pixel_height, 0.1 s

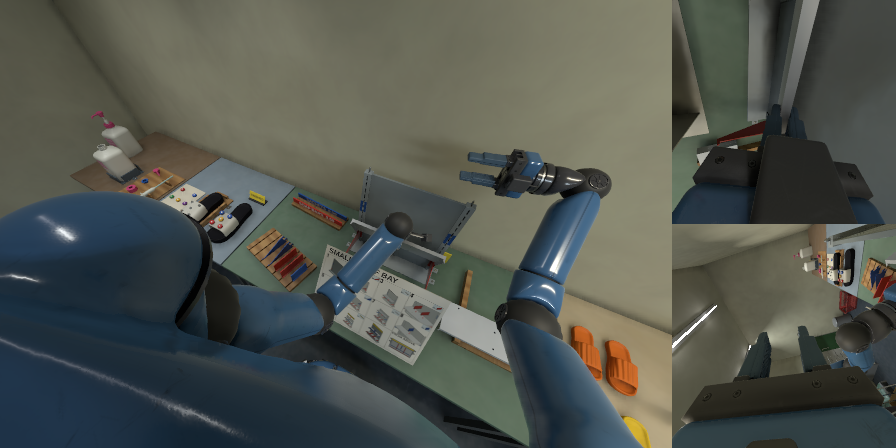R 316 335 436, -93 5 35, 1 100 -9, 40. L 224 684 472, 23 88 41, 42 -47 77, 12. Base. Camera 926, 0 79 62, 100 0 0

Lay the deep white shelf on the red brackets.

R468166591 L396237241500500500537 B500500500
